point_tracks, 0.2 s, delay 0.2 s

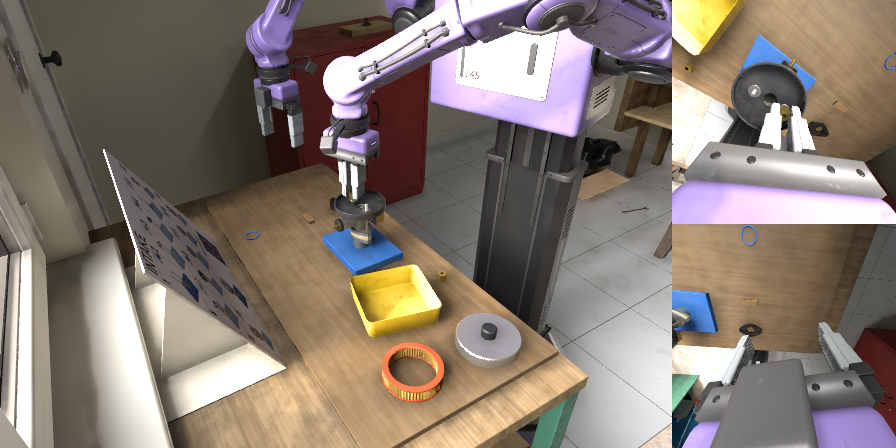R -121 -200 1068, 6 83 55, -70 -36 62, 94. L 34 -68 933, 6 83 55, -80 -29 52, 14. Base. Camera 606, -6 -83 -55
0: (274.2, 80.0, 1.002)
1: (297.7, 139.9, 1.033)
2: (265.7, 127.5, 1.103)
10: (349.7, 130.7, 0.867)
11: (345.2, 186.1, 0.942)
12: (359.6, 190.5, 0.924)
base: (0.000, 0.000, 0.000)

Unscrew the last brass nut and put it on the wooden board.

0: (274.0, 80.2, 1.002)
1: (297.5, 140.1, 1.032)
2: (265.5, 127.7, 1.103)
10: (349.4, 130.9, 0.867)
11: (347.2, 189.9, 0.930)
12: (356.5, 187.2, 0.936)
